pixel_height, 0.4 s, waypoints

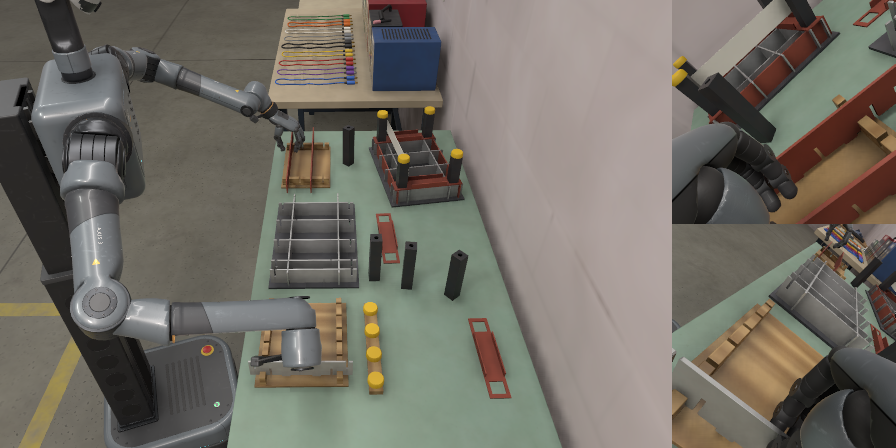R -86 983 681, 0 100 0, 0 0 100, 0, tips 17 40 123, 24 55 124, 6 55 124, -13 55 121. L -170 959 1562, 0 100 0, -100 0 0, 30, tips 17 -24 124, 26 -70 125, 6 -70 125, -15 -70 121. Base. Camera 1044, 0 64 76, 100 1 0

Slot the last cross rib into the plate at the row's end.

R299345111t504526488i499487494m500492496r500495498 L288146084500500500501t500500500i500499500m500500500r500500500 B500500500
